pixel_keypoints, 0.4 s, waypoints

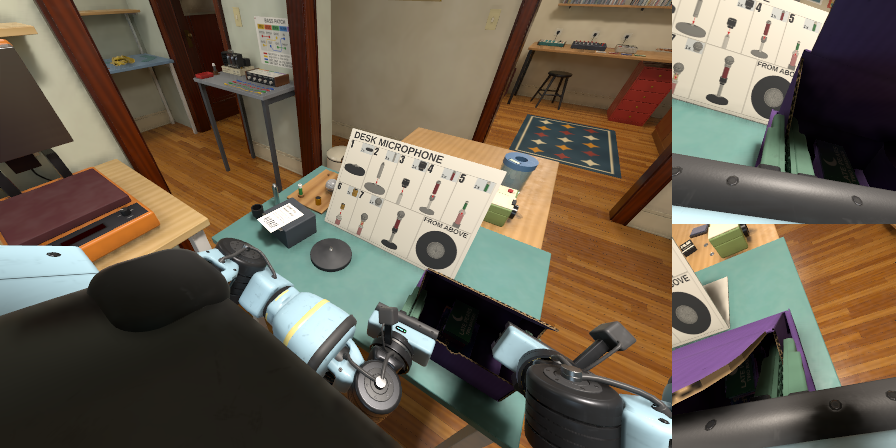R 322 194 435, 47 4 88, 76 48 -43, 2. L 167 143 530, 54 -51 67, 84 32 -44, 2. Base. Head 37 42. Camera 1379, 0 -74 -67

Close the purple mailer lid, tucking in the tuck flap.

R706719512675660521702686500 L558679494587611497579605493 B500500500
